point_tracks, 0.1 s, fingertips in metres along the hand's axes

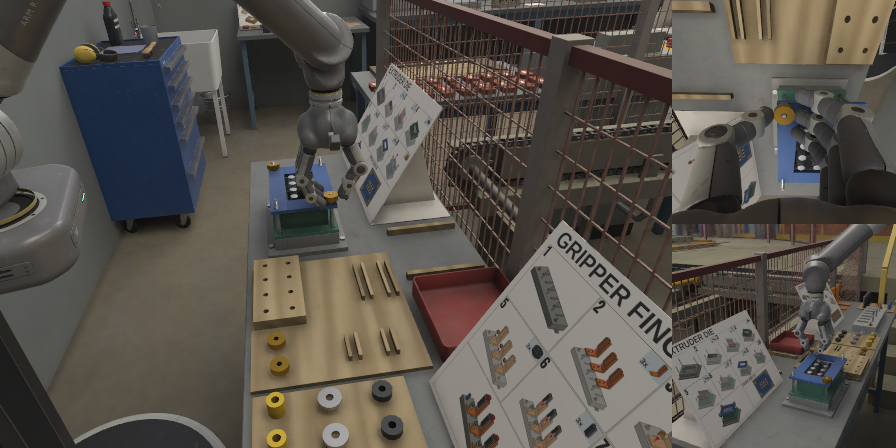R -11 -68 930, 4 85 53, -99 9 -7, 27, tips 0 -26 176, 30 23 178, 0 24 178, -30 22 178. Base. Camera 1427, -4 -85 -53
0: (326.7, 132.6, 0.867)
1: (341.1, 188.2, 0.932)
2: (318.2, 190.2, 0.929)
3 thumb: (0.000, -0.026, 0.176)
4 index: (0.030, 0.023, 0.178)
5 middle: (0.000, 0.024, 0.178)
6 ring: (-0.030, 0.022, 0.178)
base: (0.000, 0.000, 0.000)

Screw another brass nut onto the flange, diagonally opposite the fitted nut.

0: (326.8, 132.6, 0.867)
1: (337.0, 189.9, 0.926)
2: (322.7, 188.6, 0.934)
3 thumb: (0.000, -0.018, 0.173)
4 index: (0.030, 0.020, 0.177)
5 middle: (0.000, 0.019, 0.176)
6 ring: (-0.030, 0.018, 0.176)
